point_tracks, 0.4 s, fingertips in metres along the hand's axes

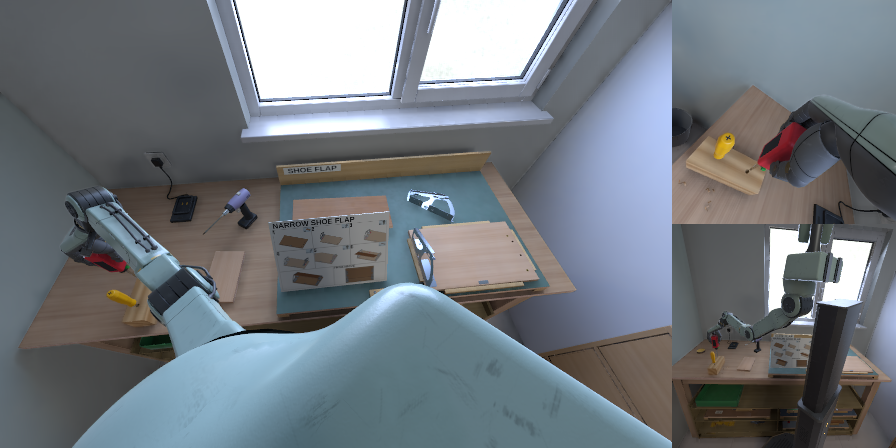R -690 105 758, -1 57 82, -100 5 -4, 36, tips 19 27 148, 30 81 150, 8 83 149, -14 52 67. Base. Head -52 55. Camera 933, 0 -57 -82
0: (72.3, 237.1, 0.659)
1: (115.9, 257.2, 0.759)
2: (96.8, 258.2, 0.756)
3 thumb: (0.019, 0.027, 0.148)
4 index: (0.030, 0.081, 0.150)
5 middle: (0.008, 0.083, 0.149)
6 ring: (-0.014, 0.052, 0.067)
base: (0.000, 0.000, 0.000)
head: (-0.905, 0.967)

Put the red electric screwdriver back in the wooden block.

0: (73.7, 237.6, 0.662)
1: (114.3, 257.8, 0.761)
2: (100.5, 258.6, 0.760)
3 thumb: (0.022, 0.065, 0.135)
4 index: (0.029, 0.063, 0.144)
5 middle: (0.007, 0.064, 0.142)
6 ring: (-0.013, 0.052, 0.067)
